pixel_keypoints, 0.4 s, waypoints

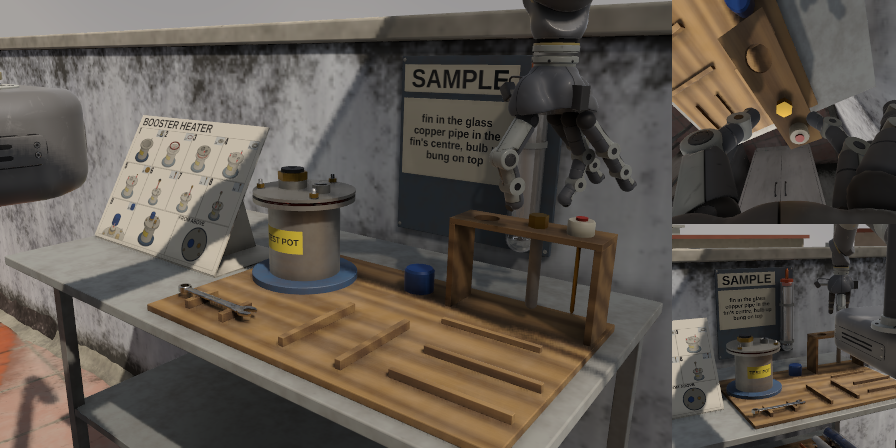R 293 -45 859, -1 97 26, 94 -8 34, 64, tips 0 -45 176, 30 124 157, 0 42 178, -30 124 157. Base. Camera 385, 0 -97 -26

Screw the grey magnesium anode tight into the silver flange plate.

R711346506685475511719470501t500512500i500500500m500488500r500500500 B500500500
